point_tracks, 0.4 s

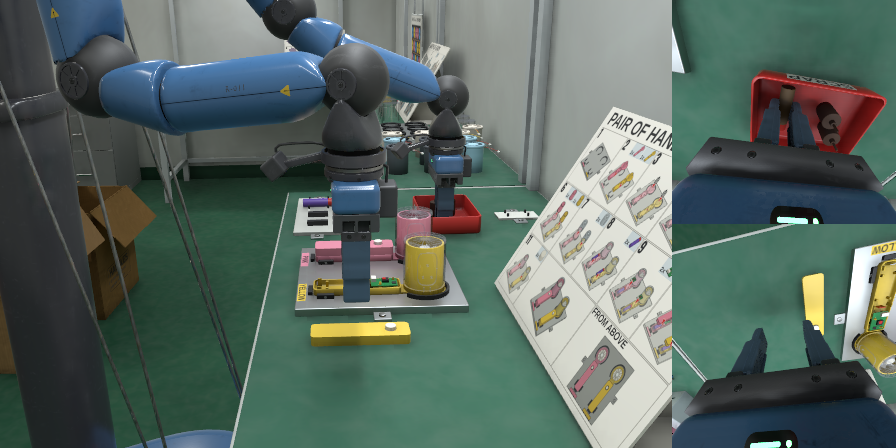R 22 64 739, 2 95 32, -1 -32 95, 52. L 204 -15 1227, 2 95 32, -1 -32 95, 16. Base. Camera 1201, -2 -95 -31
0: (353.2, 176.8, 0.701)
1: (355.7, 292.1, 0.705)
2: (353.1, 267.0, 0.773)
10: (444.7, 152.6, 1.189)
11: (441.1, 212.0, 1.244)
12: (444.2, 217.9, 1.210)
base: (0.000, 0.000, 0.000)

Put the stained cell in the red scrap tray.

0: (353.6, 176.8, 0.701)
1: (356.0, 292.0, 0.705)
2: (353.4, 267.1, 0.773)
10: (444.8, 152.8, 1.189)
11: (440.6, 211.0, 1.251)
12: (445.0, 219.3, 1.203)
